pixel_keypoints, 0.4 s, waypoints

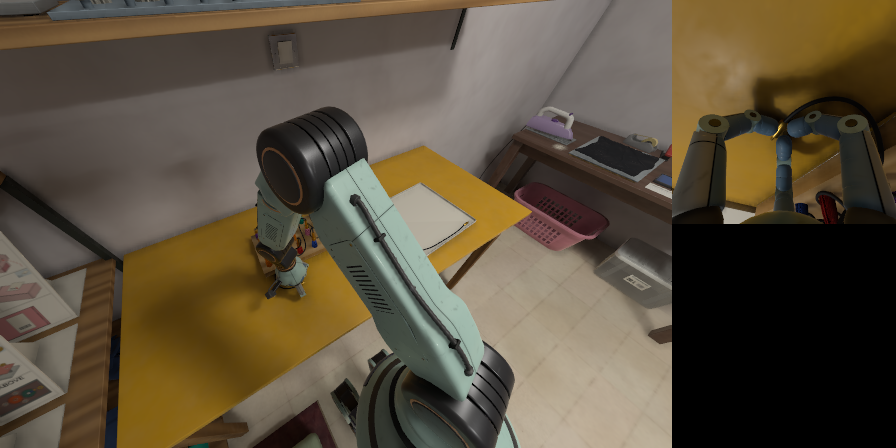R -128 207 764, 10 62 78, -49 -65 58, 12, tips 0 -16 130, 11 7 129, -12 7 130. Base. Head -34 49. Camera 713, 0 -66 -75

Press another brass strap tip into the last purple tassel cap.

R453565502463593506461585498t500503499i496498499m503498499 B500500500 E500500
